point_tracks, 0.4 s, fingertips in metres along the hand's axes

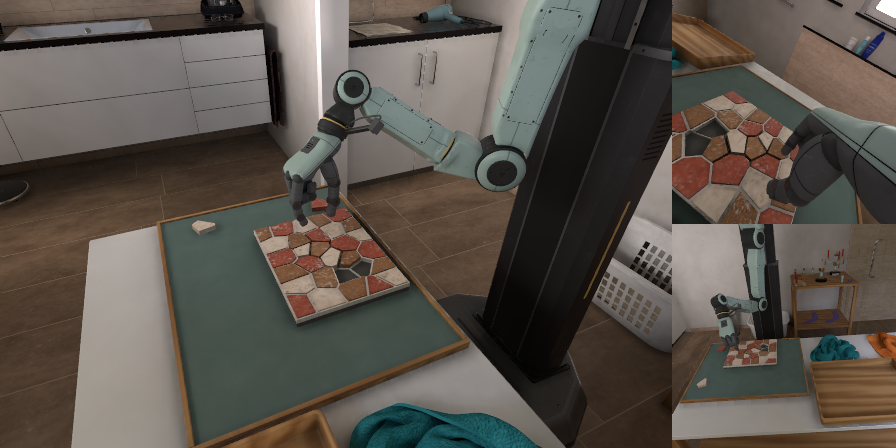R -42 -22 871, 10 90 43, -85 30 -43, 29, tips 20 22 149, 20 88 150, 8 53 83, -13 50 73. Base. Camera 554, -1 -82 -57
0: (308.1, 157.5, 0.820)
1: (325.3, 209.4, 0.882)
2: (304.8, 216.1, 0.860)
3 thumb: (0.020, 0.022, 0.149)
4 index: (0.020, 0.088, 0.150)
5 middle: (0.008, 0.053, 0.083)
6 ring: (-0.013, 0.050, 0.073)
base: (0.000, 0.000, 0.000)

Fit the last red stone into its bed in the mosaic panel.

0: (313.8, 140.4, 0.882)
1: (326.0, 188.8, 0.952)
2: (306.5, 192.6, 0.938)
3 thumb: (0.020, 0.023, 0.149)
4 index: (0.020, 0.087, 0.150)
5 middle: (0.008, 0.053, 0.089)
6 ring: (-0.013, 0.049, 0.079)
